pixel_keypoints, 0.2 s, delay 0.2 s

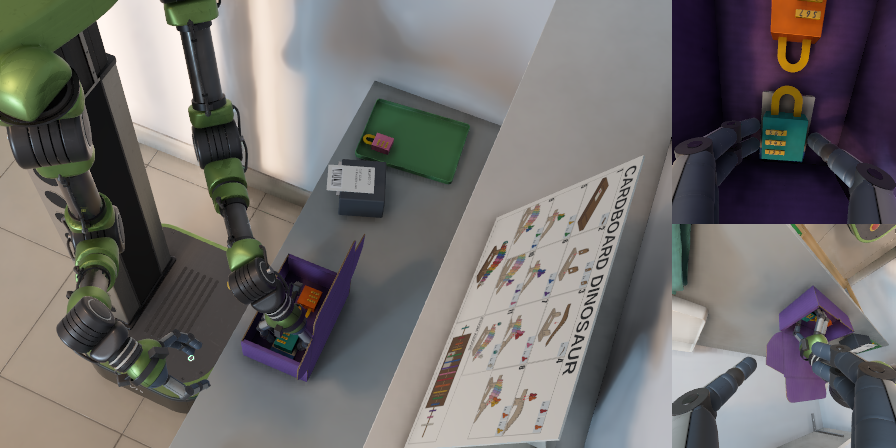R -262 267 1527, 64 17 75, -36 -80 48, 59, tips 0 -39 145, 12 38 147, -12 38 146. L -108 255 1787, -3 52 85, 92 35 -18, 51, tips 0 35 145, 12 -34 146, -12 -34 146. Base. Camera 2471, 4 -52 -85

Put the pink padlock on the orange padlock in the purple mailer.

R310706500367739499355680501t500500500i500500500m500501500 L449611470467658471435637472t500500500i500500500m500500500 B500500500
